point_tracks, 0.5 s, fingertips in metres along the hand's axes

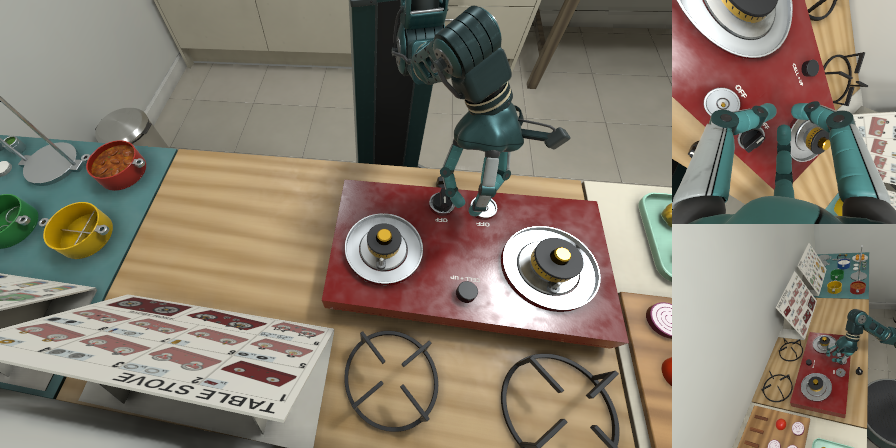R 225 -36 584, -2 89 46, -91 17 -37, 22, tips 0 -20 152, 17 10 152, -17 10 153. Base. Camera 654, -8 -49 -87
0: (488.0, 127.1, 0.528)
1: (481.5, 199.0, 0.592)
2: (461.6, 202.8, 0.576)
3 thumb: (0.000, -0.020, 0.152)
4 index: (0.017, 0.010, 0.152)
5 middle: (-0.017, 0.010, 0.153)
base: (0.000, 0.000, 0.000)

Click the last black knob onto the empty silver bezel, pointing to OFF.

0: (471.4, 118.7, 0.604)
1: (467.1, 166.3, 0.702)
2: (445.0, 167.4, 0.704)
3 thumb: (0.000, -0.020, 0.153)
4 index: (0.017, 0.010, 0.153)
